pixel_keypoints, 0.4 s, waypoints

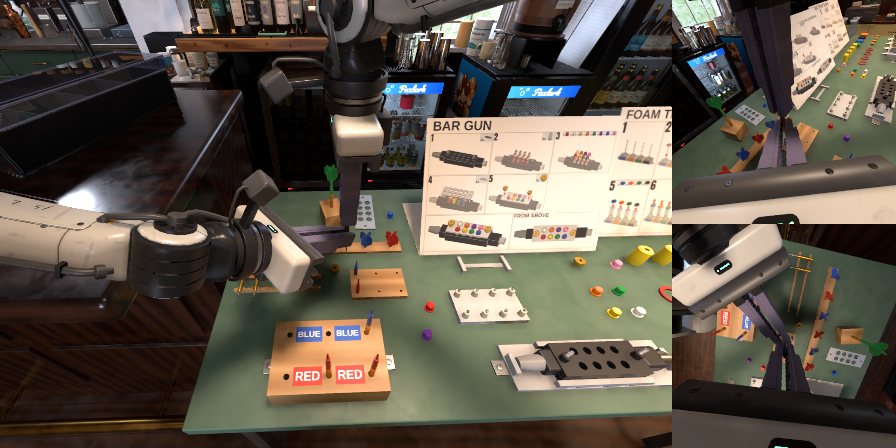R 19 -15 428, 0 72 69, -8 -69 72, 6. L 12 21 455, 65 -4 76, 67 51 -54, 7. Base. Camera 1350, 0 -72 -69

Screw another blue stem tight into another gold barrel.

R514378501513498488510472513 L450527500511523504502513496 B500500500
